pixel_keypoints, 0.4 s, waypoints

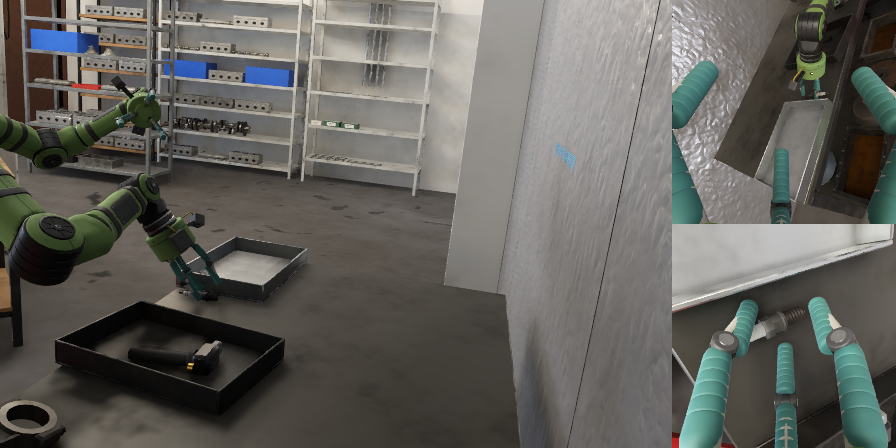R -271 128 1235, 49 82 30, 86 -51 -1, 46. L -458 -249 1453, 32 37 -87, -94 25 -24, 102. Camera 482, 9 -97 -25

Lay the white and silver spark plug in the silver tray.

R336526502355609502383584502 L308329500
